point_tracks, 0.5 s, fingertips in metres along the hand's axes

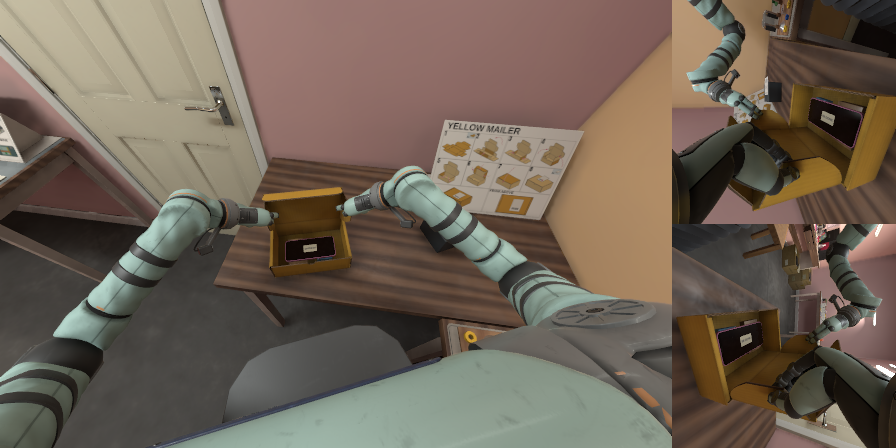R 34 -41 616, -18 -2 98, -95 24 -17, 0, tips 15 32 103, 18 41 104, 4 45 103. L -183 -14 595, -2 -4 100, -100 1 -2, 0, tips 15 -32 103, 16 -42 104, 4 -42 103. Base. Head -14 52. Camera 1454, 1 -58 -81
0: (360.3, 206.0, 0.499)
1: (350.9, 207.4, 0.618)
2: (344.1, 209.1, 0.615)
3 thumb: (0.015, 0.032, 0.103)
4 index: (0.018, 0.041, 0.104)
5 middle: (0.004, 0.045, 0.103)
10: (250.2, 218.7, 0.475)
11: (262.4, 217.8, 0.595)
12: (270.0, 217.7, 0.595)
13 thumb: (0.015, -0.032, 0.103)
14 index: (0.016, -0.042, 0.104)
15 middle: (0.004, -0.042, 0.103)
base: (0.000, 0.000, 0.000)
head: (-0.244, 0.908)

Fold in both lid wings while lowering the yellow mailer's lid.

0: (351.6, 208.3, 0.495)
1: (347.0, 208.3, 0.615)
2: (339.8, 209.2, 0.613)
3 thumb: (0.017, 0.054, 0.093)
4 index: (0.016, 0.026, 0.095)
5 middle: (0.004, 0.041, 0.101)
10: (259.5, 219.2, 0.476)
11: (266.3, 217.9, 0.594)
12: (274.0, 217.0, 0.596)
13 thumb: (0.016, -0.054, 0.092)
14 index: (0.016, -0.025, 0.095)
15 middle: (0.004, -0.039, 0.101)
